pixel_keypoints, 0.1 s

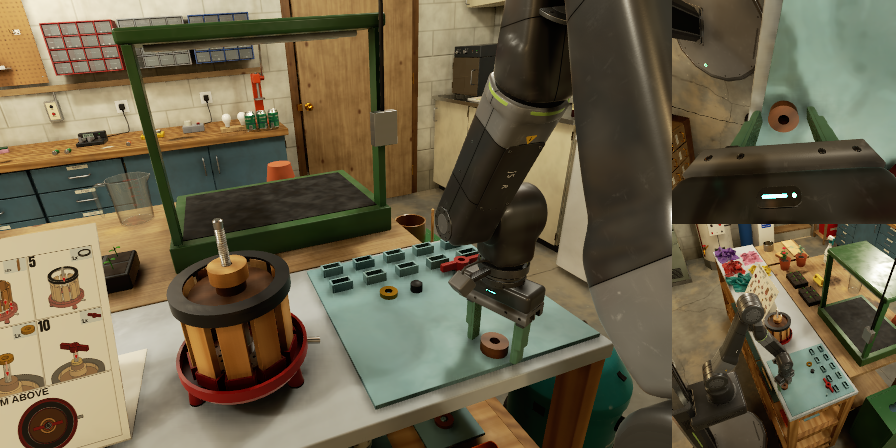R 251 187 637, 7 91 41, -61 -28 74, 65. Base. Camera 471, -7 -91 -41

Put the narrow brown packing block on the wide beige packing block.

R663578502668685526643664479 B500500500
